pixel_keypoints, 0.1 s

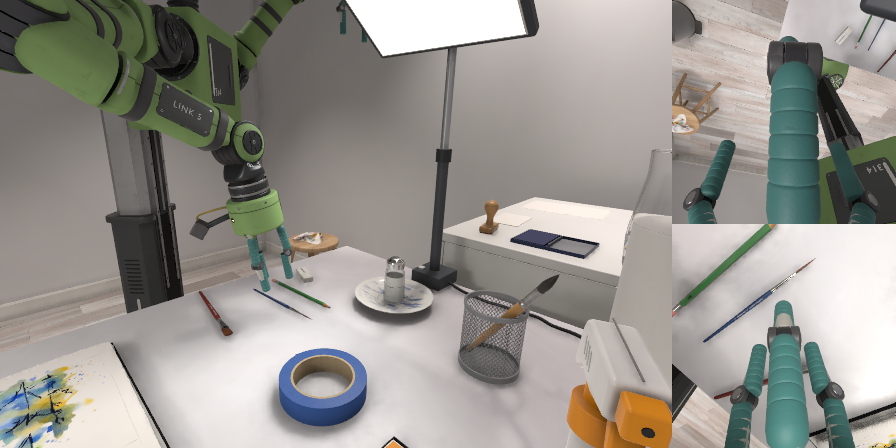R -111 90 626, 18 93 33, 68 13 -73, 42. L 67 -431 830, 0 96 27, -4 27 -96, 102. Camera 336, 0 -96 -27

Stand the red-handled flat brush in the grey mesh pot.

R391494494392589479413599499 L529138500
